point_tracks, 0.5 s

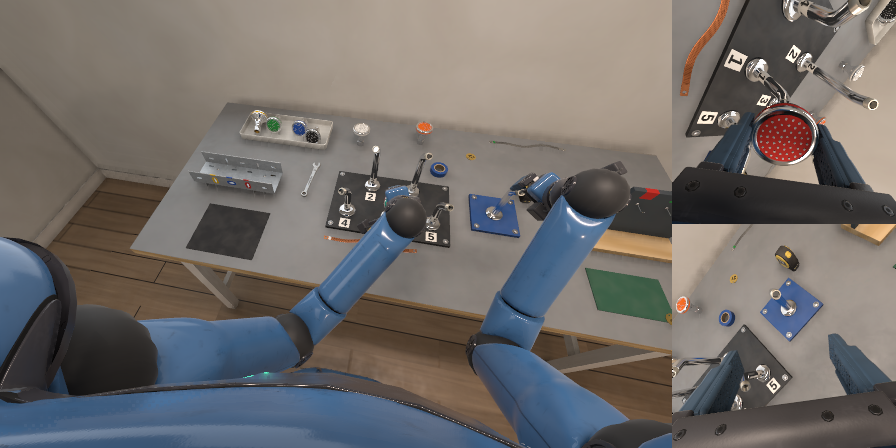R 449 -50 646, 27 -2 96, 66 73 -17, 94. L 160 -55 750, 14 -20 97, -26 -95 -16, 64. Base. Camera 799, 0 -55 -84
0: (560.2, 197.4, 0.531)
1: (515.0, 182.8, 0.656)
2: (554.2, 219.4, 0.636)
10: (399.9, 208.9, 0.634)
11: (392.4, 186.5, 0.744)
12: (399.6, 217.5, 0.757)
base: (0.000, 0.000, 0.000)

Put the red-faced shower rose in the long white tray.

0: (560.0, 197.4, 0.530)
1: (514.8, 182.8, 0.655)
2: (554.1, 219.4, 0.636)
10: (399.7, 209.2, 0.634)
11: (381.8, 200.6, 0.754)
12: (410.2, 204.6, 0.746)
